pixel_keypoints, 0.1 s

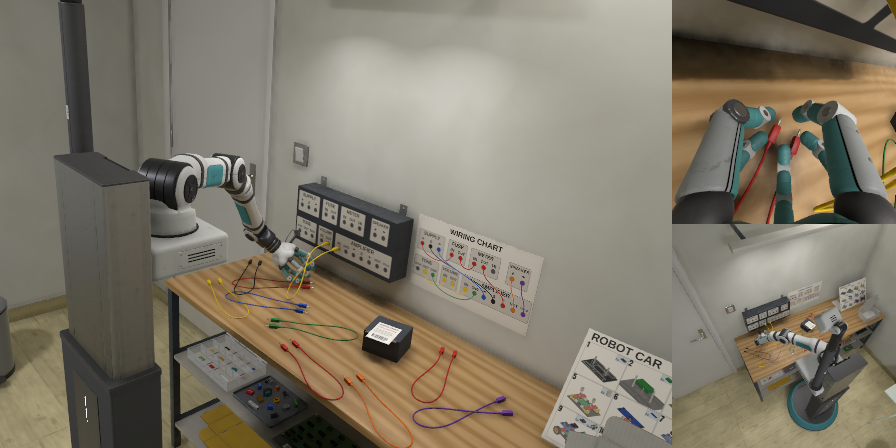R -115 186 2057, 71 65 28, -16 54 -83, 43, tips 0 -30 147, 28 -9 146, 18 24 147, -17 24 146, -28 -10 147. Base. Camera 1688, 9 -94 -34

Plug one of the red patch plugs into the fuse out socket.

R446543500470564503467581498t500499500i500499500m500501500r500501500l499500500 B500500500
